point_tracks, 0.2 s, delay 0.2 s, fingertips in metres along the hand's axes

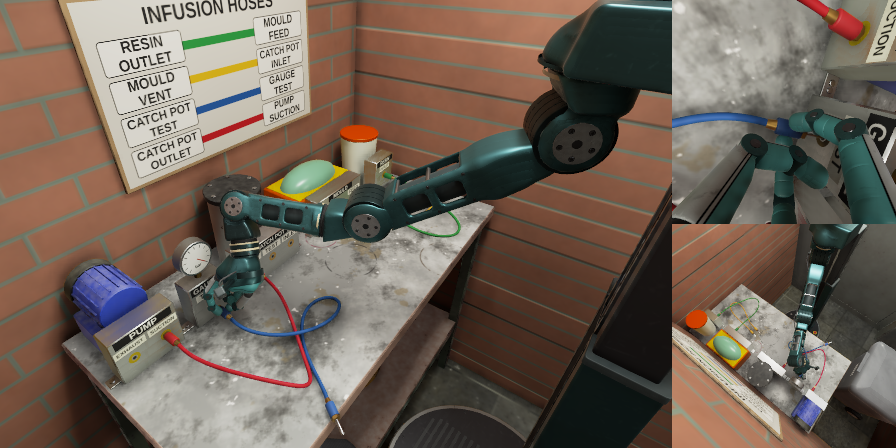R -242 192 866, -40 81 43, -64 -59 49, 24, tips 0 30 106, 13 7 149, -14 8 150. Base. Camera 705, 0 -82 -57
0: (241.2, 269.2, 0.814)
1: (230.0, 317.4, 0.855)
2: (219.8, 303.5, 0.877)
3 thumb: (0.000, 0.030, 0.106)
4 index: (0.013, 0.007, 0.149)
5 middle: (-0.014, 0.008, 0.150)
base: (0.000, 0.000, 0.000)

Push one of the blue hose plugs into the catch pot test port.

0: (239.3, 267.6, 0.813)
1: (223.7, 310.6, 0.863)
2: (217.5, 300.8, 0.876)
4 index: (0.002, 0.001, 0.142)
5 middle: (-0.002, 0.002, 0.142)
